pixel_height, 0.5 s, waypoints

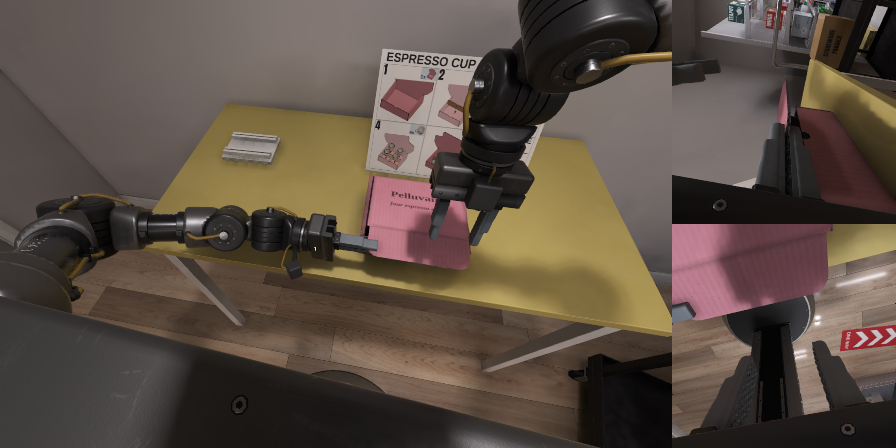R 183 365 238, -4 97 -25, 98 -1 -18, 50. L 69 477 281, 98 0 -18, 1 100 7, 2. Base. Camera 584, 0 82 57, 100 0 0

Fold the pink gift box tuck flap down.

R447232219500500501500 L372232126547500491498 B500500500
